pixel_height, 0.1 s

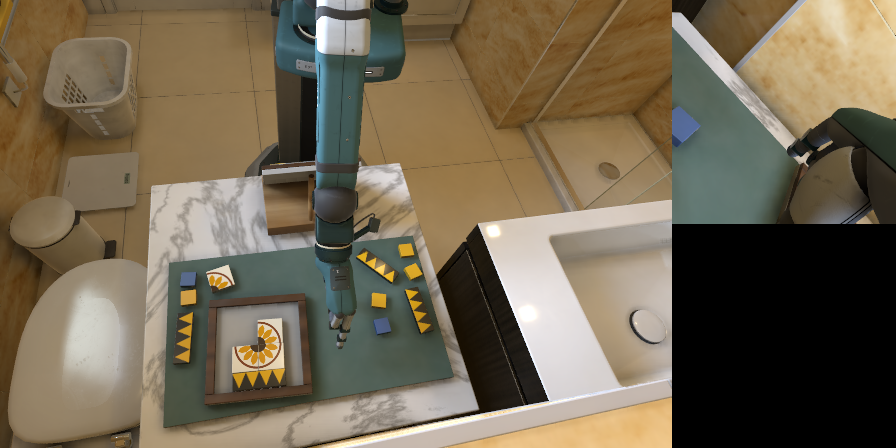R 66 748 225, -8 99 -14, 17 -12 -98, 71, tips 15 -12 123, 15 104 124, 7 44 74. Base. Camera 822, 8 87 49, 100 -9 0

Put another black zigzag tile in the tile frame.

R359310074503495497499t500499500i500502500m500500500 B500500500
